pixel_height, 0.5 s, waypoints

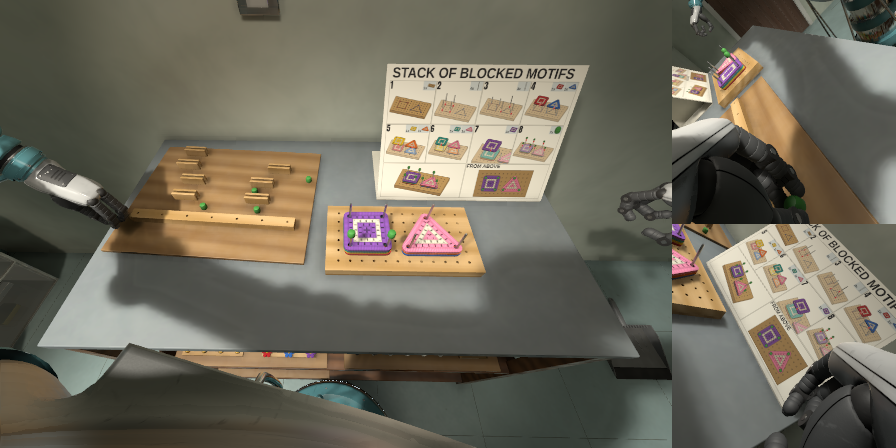R 551 398 272, -7 99 10, -50 -12 86, 9, tips 18 30 107, 18 64 107, 7 43 74. L -478 446 323, 0 100 0, -100 0 7, 8, tips 15 -37 124, 25 -60 125, 6 -59 126. Base. Head 14 55. Camera 520, 0 82 57, 100 0 0

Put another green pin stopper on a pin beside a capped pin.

R632226121500500500501t500500500i500500500m500500500 L187215106499506499492t501491497i499505498m500504498 B500500500 E500500
